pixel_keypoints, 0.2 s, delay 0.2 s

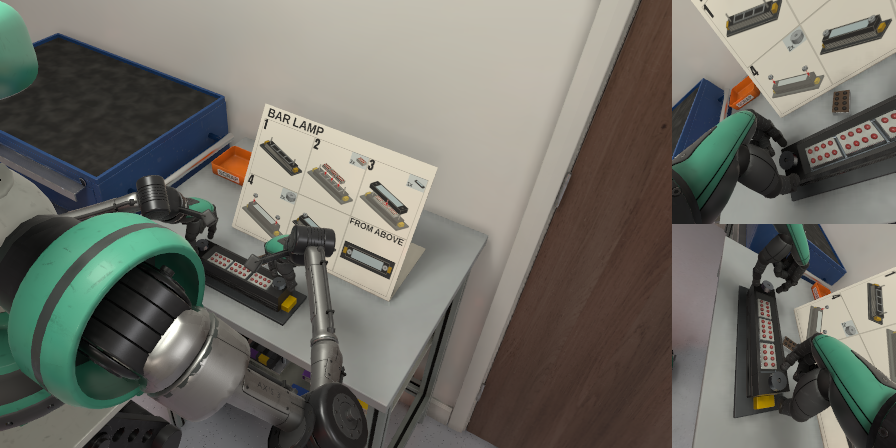R -113 113 1159, -5 74 67, -48 -61 63, 21, tips 2 22 123, 16 73 126, 6 43 74, -10 40 66, -22 39 60. L -283 38 1229, -5 74 67, -39 61 -70, 27, tips 12 -16 125, 15 -72 125, 6 -43 74, -10 -40 66, -21 -40 59. Base. Camera 939, 5 -74 -67

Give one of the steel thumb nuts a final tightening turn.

R442518498447594496437571500t513499501i500500499m500500500r500500500l500500500 L361460498362534500372516497t502495500i500500500m500500500l500500500 B500500500
